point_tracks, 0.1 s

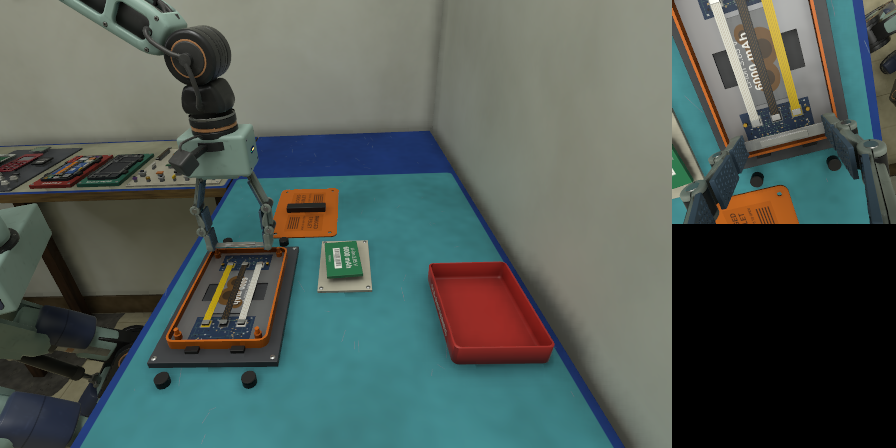R -161 23 632, 5 85 52, -100 3 5, 83. Base. Camera 400, -4 -86 -52
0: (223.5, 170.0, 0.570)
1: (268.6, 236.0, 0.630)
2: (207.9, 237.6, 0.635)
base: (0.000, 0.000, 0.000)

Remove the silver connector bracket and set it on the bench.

0: (220.3, 160.7, 0.607)
1: (259.7, 224.1, 0.666)
2: (209.2, 225.6, 0.671)
